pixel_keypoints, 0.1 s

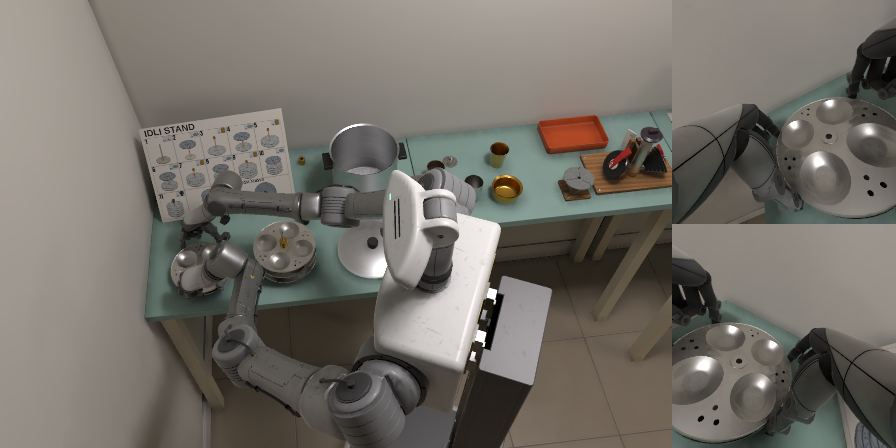R -399 63 1872, 5 72 70, -100 7 0, 64, tips 10 -4 134, 15 105 135, 7 47 80, -11 43 71. L -383 182 1786, 1 45 89, 99 -15 6, 63, tips 10 3 134, 15 -105 135, 7 -47 80, -11 -43 71. Base. Camera 1564, -5 -59 -81

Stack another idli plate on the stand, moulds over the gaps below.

R356485493377528494353531494t500502500i502496500m500500497r500500498 L355565496377587496352593496t500495501i501503501m500500497r500500498
